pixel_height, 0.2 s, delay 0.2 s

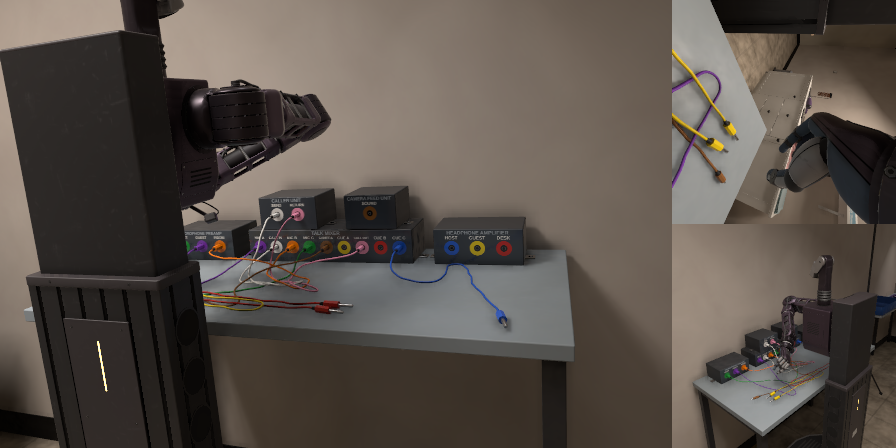R -454 229 1219, -60 63 50, -64 0 -77, 15, tips 12 20 104, 13 59 106, 5 36 62, -9 34 55, -18 33 50. Base. Camera 363, -2 19 98, 100 8 0

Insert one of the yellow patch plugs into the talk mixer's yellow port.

R127267069500476500501t500499500i500500500m500500500r500500500l500500500
